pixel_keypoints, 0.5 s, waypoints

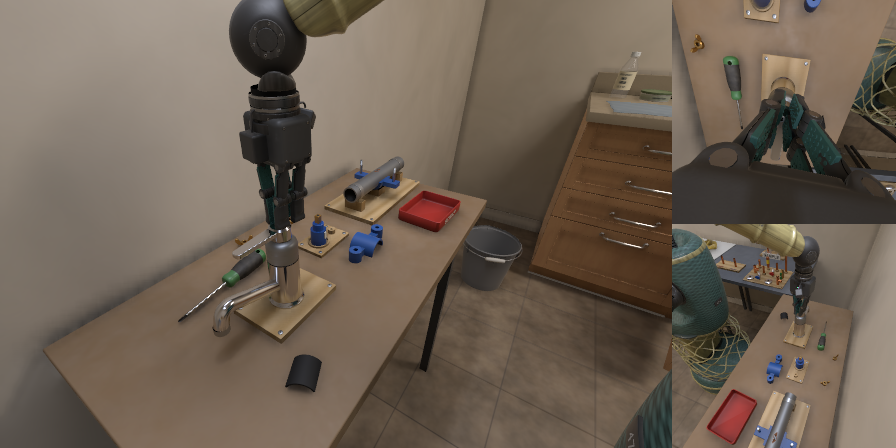R -78 -19 495, 0 85 53, 71 37 -59, 9. Camera 1199, 0 -86 -52

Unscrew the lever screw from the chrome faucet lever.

R433364506434482480447478527
